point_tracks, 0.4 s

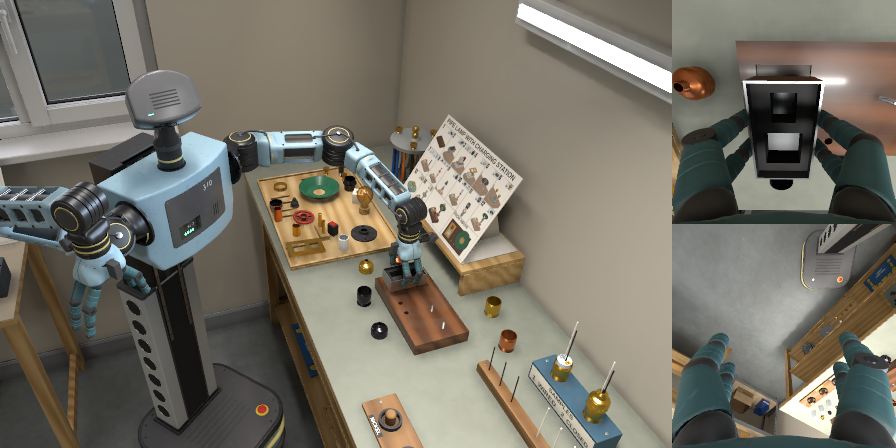R -419 151 1057, 0 80 60, 52 -51 69, 112, tips 19 -66 131, 19 66 131, -19 66 131, -19 -66 131. L 200 146 1648, 0 80 59, 32 56 -76, 57, tips 19 36 131, 19 -37 131, -19 -37 131, -19 36 131. Base. Camera 1175, 0 -80 -59
0: (94.8, 254.2, 0.985)
1: (81.8, 326.1, 1.011)
2: (137.5, 283.2, 1.102)
3: (0.019, -0.066, 0.131)
4: (0.019, 0.066, 0.131)
5: (-0.019, 0.066, 0.131)
6: (-0.019, -0.066, 0.131)
10: (406.9, 240.6, 1.577)
11: (409.3, 281.5, 1.618)
12: (398.2, 264.8, 1.677)
13: (0.019, 0.036, 0.131)
14: (0.019, -0.037, 0.131)
15: (-0.019, -0.037, 0.131)
16: (-0.019, 0.036, 0.131)
base: (0.000, 0.000, 0.000)

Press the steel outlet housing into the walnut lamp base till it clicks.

0: (94.7, 254.1, 0.985)
1: (81.7, 325.9, 1.011)
2: (137.5, 283.0, 1.102)
10: (408.3, 241.8, 1.588)
11: (411.2, 281.1, 1.632)
12: (402.1, 268.2, 1.681)
13: (0.019, 0.012, 0.125)
14: (0.019, 0.002, 0.118)
15: (-0.019, 0.002, 0.118)
16: (-0.019, -0.002, 0.118)
